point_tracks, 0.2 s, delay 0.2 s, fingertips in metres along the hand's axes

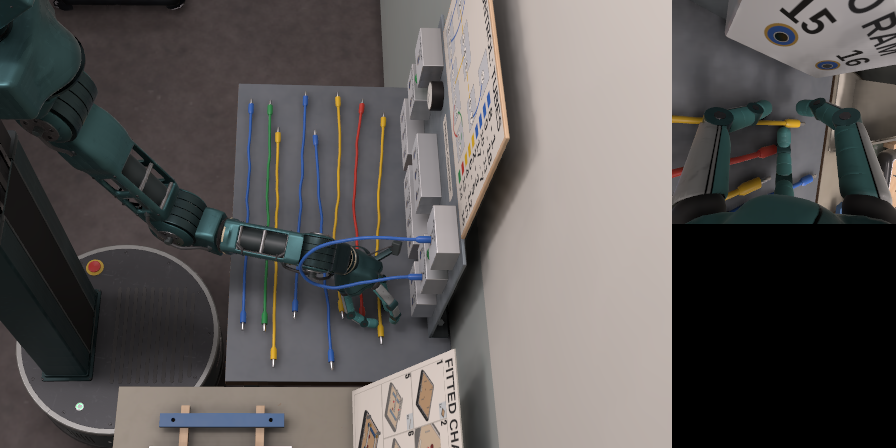R 96 180 1694, 48 74 46, -27 63 -73, 34, tips 0 -25 153, 22 13 153, -22 13 153. Base. Camera 2428, 6 -45 -89
0: (354.7, 270.0, 1.638)
1: (386.2, 303.9, 1.714)
2: (379.9, 323.3, 1.674)
3 thumb: (0.000, -0.025, 0.153)
4 index: (0.022, 0.013, 0.153)
5 middle: (-0.022, 0.013, 0.153)
base: (0.000, 0.000, 0.000)

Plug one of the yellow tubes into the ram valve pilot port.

0: (352.3, 270.4, 1.642)
1: (382.9, 306.9, 1.712)
2: (378.4, 320.6, 1.684)
3 thumb: (0.000, -0.017, 0.152)
4 index: (0.014, 0.008, 0.153)
5 middle: (-0.015, 0.009, 0.152)
